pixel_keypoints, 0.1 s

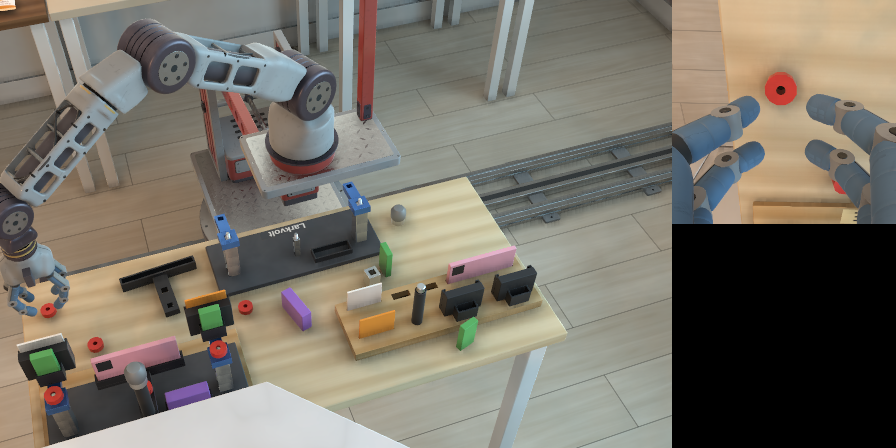R -569 146 1548, 0 67 74, 93 -27 25, 31, tips 18 -24 147, 18 23 147, -18 23 147, -18 -23 146. Base. Camera 1311, 0 -67 -74

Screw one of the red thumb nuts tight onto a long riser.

R192553503197616503221606502i500500500m500499500r500500500 B500500500
